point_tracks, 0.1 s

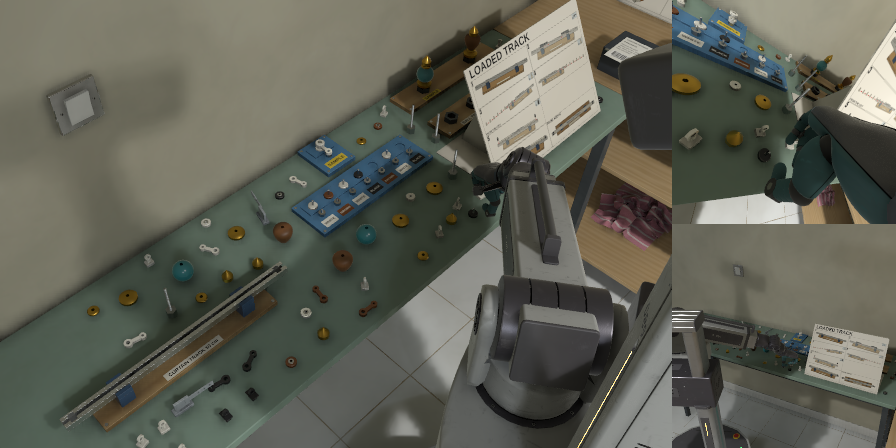R 321 -46 1602, 0 67 74, -24 -72 65, 14, tips 17 25 104, 17 71 105, 6 36 87, -9 31 79, -18 32 70. Base. Camera 1203, 0 -67 -74
0: (489.4, 162.0, 1.513)
1: (483.7, 207.4, 1.591)
2: (478.1, 196.7, 1.613)
3: (0.017, 0.025, 0.104)
4: (0.017, 0.071, 0.105)
5: (0.006, 0.036, 0.087)
6: (-0.009, 0.031, 0.079)
7: (-0.018, 0.032, 0.070)
base: (0.000, 0.000, 0.000)

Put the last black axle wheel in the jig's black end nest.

0: (489.4, 167.1, 1.522)
1: (483.9, 212.3, 1.599)
2: (478.1, 201.5, 1.621)
3: (0.017, 0.024, 0.104)
4: (0.018, 0.070, 0.105)
6: (-0.008, 0.032, 0.078)
7: (-0.018, 0.032, 0.071)
